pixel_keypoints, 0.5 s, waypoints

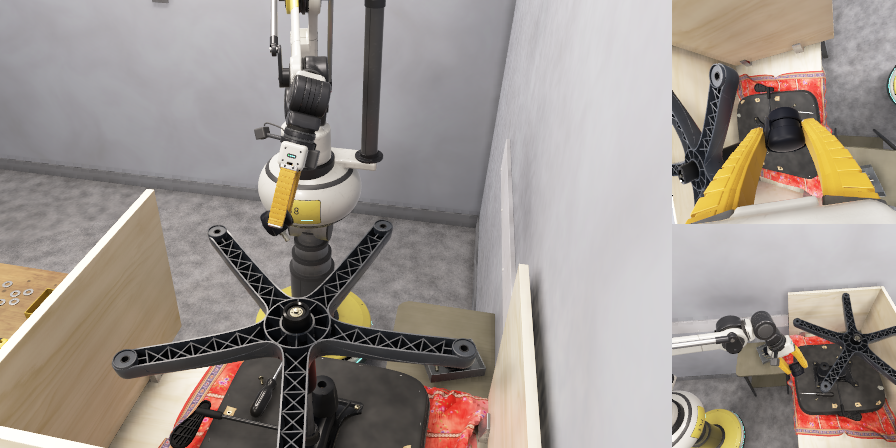R -118 -5 1221, -25 94 21, 8 -20 98, 53. Camera 1889, 0 -82 -57

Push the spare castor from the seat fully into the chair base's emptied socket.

R430382451402469460399452450
